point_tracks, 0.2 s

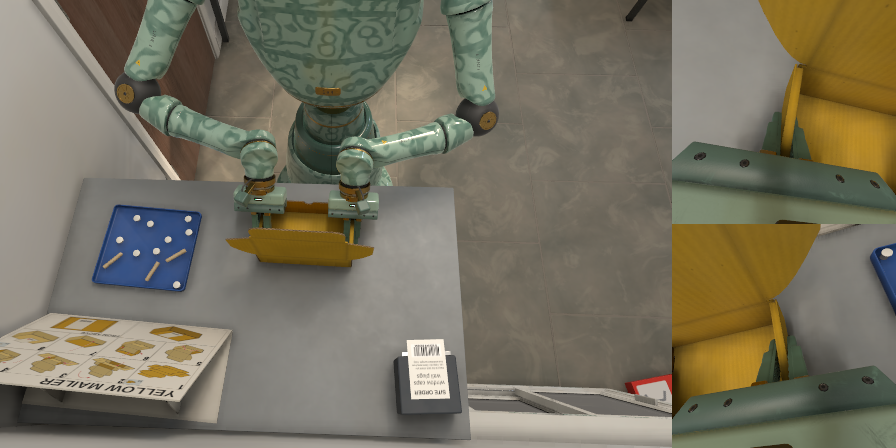R -173 29 1059, -4 89 46, -100 -6 4, 11. L 36 41 1067, -3 87 49, -100 -6 3, 9. Base. Camera 1029, -1 -37 -93
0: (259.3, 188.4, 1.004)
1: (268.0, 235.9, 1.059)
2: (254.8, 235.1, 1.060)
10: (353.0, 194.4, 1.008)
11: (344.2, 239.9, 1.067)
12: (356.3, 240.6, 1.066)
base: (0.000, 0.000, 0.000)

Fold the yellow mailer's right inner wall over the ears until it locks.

0: (260.1, 189.3, 1.005)
1: (267.7, 236.7, 1.060)
2: (255.6, 235.8, 1.061)
10: (353.1, 195.5, 1.013)
11: (345.3, 240.8, 1.072)
12: (355.6, 241.4, 1.071)
